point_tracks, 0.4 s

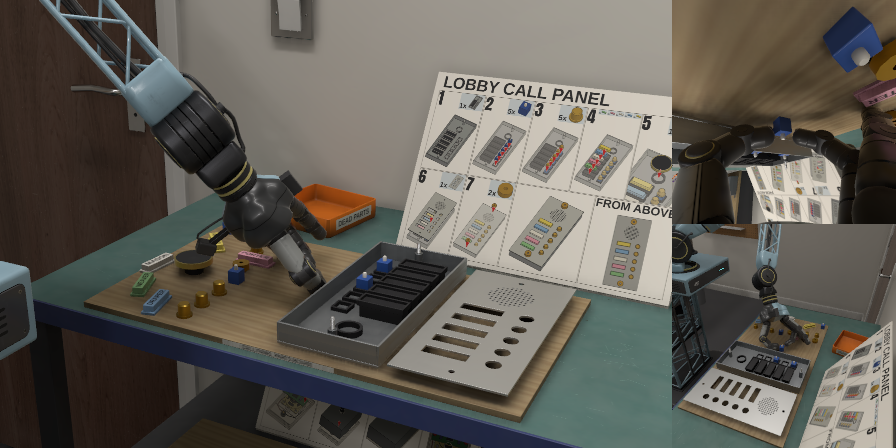R -32 70 1322, 55 68 49, -22 -44 87, 21, tips 0 -24 158, 30 107 171, 0 21 160, -30 96 175. Camera 557, 1 -94 -35
0: (263.6, 214.6, 1.264)
1: (315.5, 278.7, 1.304)
2: (309.7, 264.6, 1.340)
3: (0.000, -0.024, 0.158)
4: (0.030, 0.107, 0.171)
5: (0.000, 0.021, 0.160)
6: (-0.030, 0.096, 0.175)

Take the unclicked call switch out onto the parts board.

0: (264.0, 212.3, 1.262)
1: (315.4, 277.3, 1.303)
2: (309.5, 263.0, 1.339)
4: (0.030, 0.106, 0.171)
6: (-0.030, 0.097, 0.175)
